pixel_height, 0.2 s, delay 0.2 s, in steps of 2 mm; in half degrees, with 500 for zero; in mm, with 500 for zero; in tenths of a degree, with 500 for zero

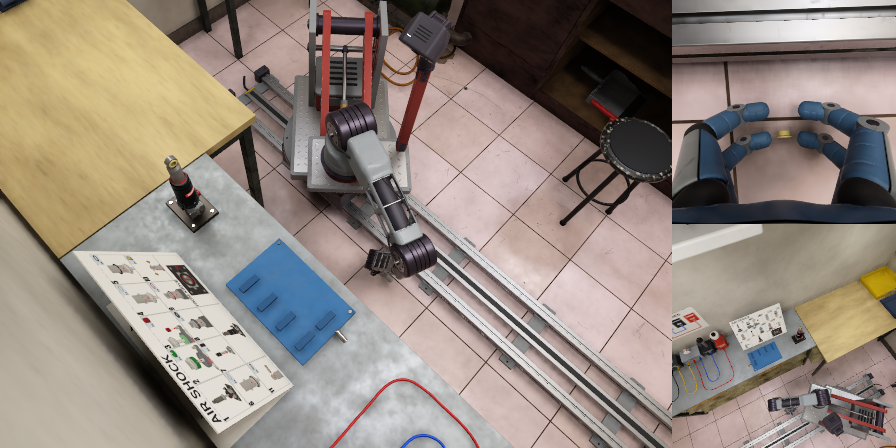R 306 1894 705, 26 93 25, 71 -1 -71, 28, tips 18 -22 131, 18 22 131, -18 22 130, -18 -22 131. Base. Camera 1907, 5 90 43, 100 -6 0

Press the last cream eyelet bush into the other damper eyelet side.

R382267009521499480500t500500500i500500500m500500500r500499500 B500500500
